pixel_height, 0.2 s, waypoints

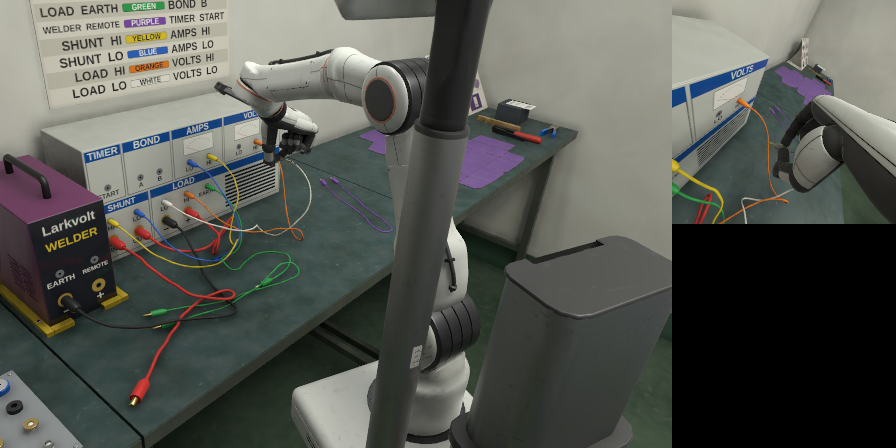R -100 529 1255, -8 98 19, 54 -12 83, 0, tips 25 53 154, 26 77 156, 9 64 89, -14 61 79, -31 59 72. Base. Camera 717, 4 49 87, 100 -8 0

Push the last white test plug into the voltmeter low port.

R272159187511511506501t503523487i505478486m500500500r500500500l501500500 B500500500
